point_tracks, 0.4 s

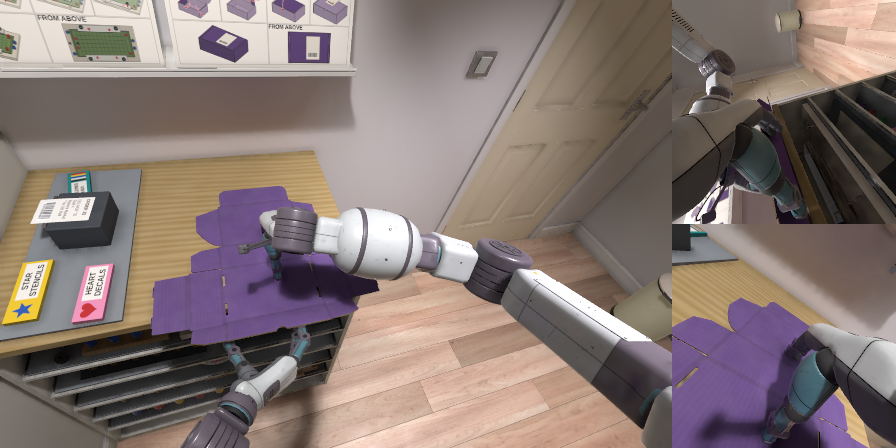R -165 68 891, -15 63 76, -28 -76 58, 119, tips 21 -15 151, 30 128 154, 6 130 155. L -155 248 740, -36 -43 83, -93 14 -33, 119, tips 21 14 152, 30 -129 153, 9 -130 155. Base. Camera 1630, 14 -66 -74
0: (272.1, 219.6, 0.800)
1: (276.2, 271.8, 0.851)
2: (267.3, 228.6, 0.932)
3: (0.021, -0.015, 0.151)
4: (0.030, 0.128, 0.154)
5: (0.006, 0.130, 0.155)
10: (275.1, 383.0, 0.641)
11: (230.1, 346.0, 0.717)
12: (294.6, 329.7, 0.763)
13: (0.021, 0.014, 0.152)
14: (0.030, -0.129, 0.153)
15: (0.009, -0.130, 0.155)
base: (0.000, 0.000, 0.000)

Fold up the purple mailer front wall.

0: (272.3, 224.4, 0.807)
1: (276.0, 273.3, 0.864)
2: (267.9, 232.8, 0.936)
3: (0.025, -0.010, 0.152)
4: (0.030, 0.129, 0.154)
10: (270.5, 354.2, 0.632)
11: (227.2, 327.4, 0.718)
12: (291.9, 311.6, 0.761)
15: (0.005, -0.130, 0.154)
